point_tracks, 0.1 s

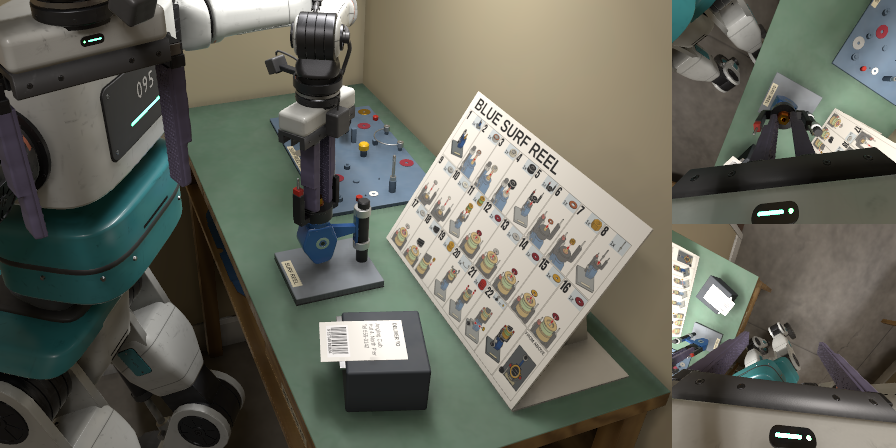R -203 -27 660, -1 82 57, -78 35 -52, 128. L -28 -41 1128, -1 82 57, 56 -47 69, 22. Base. Camera 757, 1 -83 -56
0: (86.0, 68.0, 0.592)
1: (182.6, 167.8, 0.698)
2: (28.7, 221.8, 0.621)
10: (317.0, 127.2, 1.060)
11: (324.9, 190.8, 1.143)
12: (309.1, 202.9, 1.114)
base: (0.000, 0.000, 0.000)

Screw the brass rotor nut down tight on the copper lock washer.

0: (85.6, 67.6, 0.592)
1: (182.3, 167.4, 0.699)
2: (28.5, 221.3, 0.621)
10: (316.5, 126.9, 1.062)
11: (320.8, 193.4, 1.137)
12: (311.7, 198.5, 1.125)
